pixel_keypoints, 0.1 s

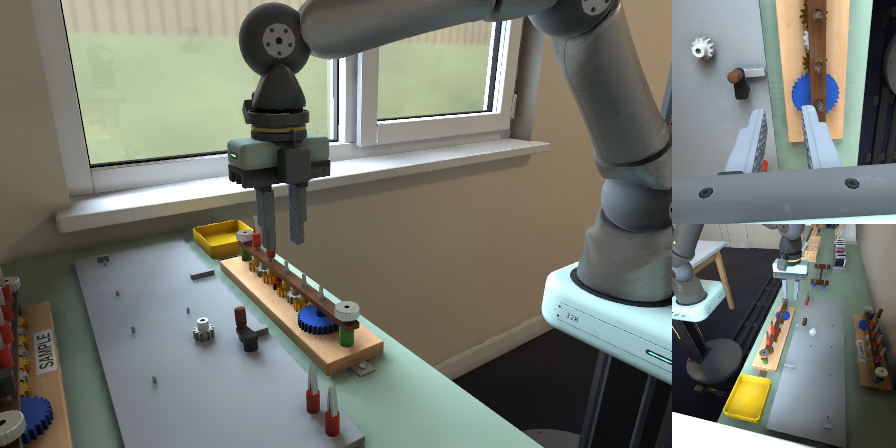R -65 15 568, 0 94 33, 83 -18 52, 28. Camera 1143, 0 -94 -33

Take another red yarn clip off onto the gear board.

R437361585424500582456491578
